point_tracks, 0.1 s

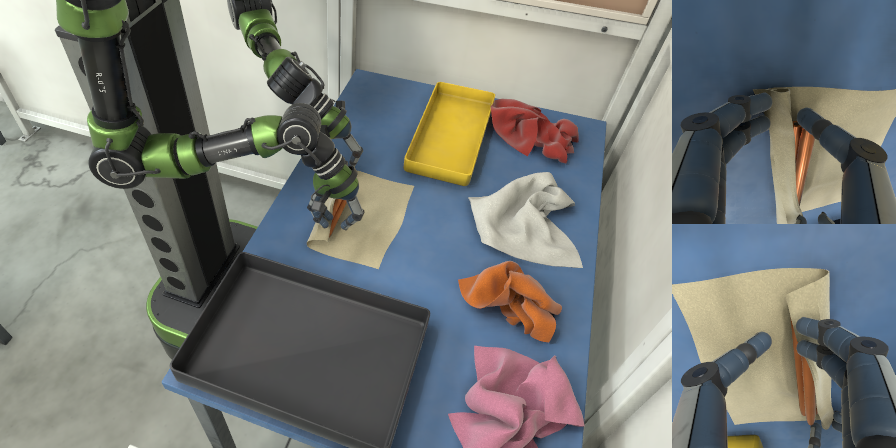R 0 -6 1123, 0 65 76, -93 -28 24, 22, tips 0 -20 145, 12 19 146, -12 19 146. L 15 -140 1267, 22 70 67, 90 12 -42, 23, tips 0 21 145, 12 -19 147, -12 -20 147. Base. Camera 892, 0 -66 -75
0: (335.0, 178.9, 1.032)
1: (344.3, 222.7, 1.118)
2: (325.5, 217.1, 1.128)
3: (0.000, -0.020, 0.145)
4: (0.012, 0.019, 0.146)
5: (-0.012, 0.019, 0.146)
10: (329.5, 121.2, 1.186)
11: (349.5, 164.2, 1.258)
12: (333.0, 162.9, 1.276)
13: (0.000, 0.021, 0.145)
14: (0.012, -0.019, 0.147)
15: (-0.012, -0.020, 0.147)
base: (0.000, 0.000, 0.000)

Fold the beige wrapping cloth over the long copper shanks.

0: (335.0, 178.9, 1.032)
1: (344.3, 222.8, 1.118)
2: (325.5, 217.1, 1.128)
4: (0.012, 0.020, 0.146)
10: (329.4, 121.8, 1.188)
11: (349.3, 164.7, 1.260)
12: (332.9, 163.5, 1.277)
13: (0.000, 0.021, 0.146)
